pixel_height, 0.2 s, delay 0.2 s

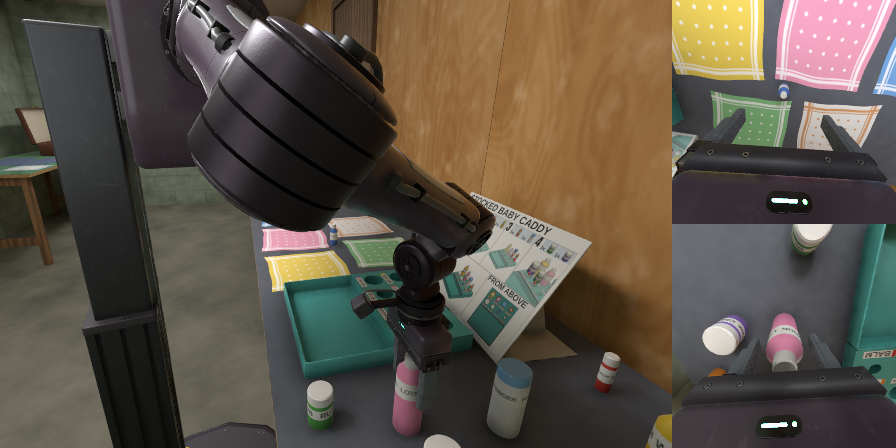R 124 401 426, 0 100 0, -26 0 96, 69. L -3 291 1219, 0 100 0, -26 0 97, 110. Base. Camera 493, 0 32 95, 100 -1 0

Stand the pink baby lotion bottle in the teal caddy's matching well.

R410387078500500500500 L333193202
